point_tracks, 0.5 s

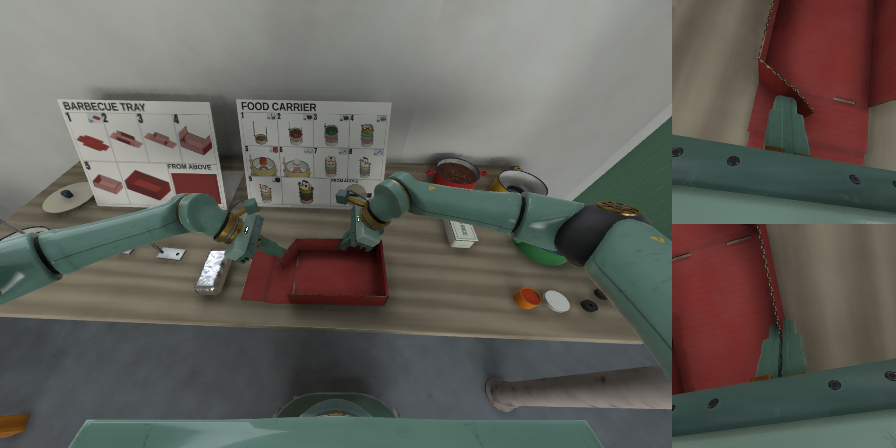R 19 53 590, -50 53 69, 3 -78 62, 1. L -142 72 568, 69 45 57, -1 79 -62, 0. Base. Head 0 52. Camera 531, 0 -62 -78
0: (369.5, 218.1, 0.508)
1: (342.1, 246.4, 0.584)
2: (342.1, 239.7, 0.597)
10: (234.5, 230.7, 0.501)
11: (278.5, 254.6, 0.562)
12: (279.7, 247.8, 0.575)
base: (0.000, 0.000, 0.000)
head: (0.001, 0.899)

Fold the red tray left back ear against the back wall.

0: (369.8, 218.1, 0.508)
1: (342.2, 246.1, 0.584)
2: (342.3, 239.8, 0.597)
10: (261.6, 231.6, 0.499)
11: (302.7, 255.6, 0.560)
12: (303.5, 248.8, 0.573)
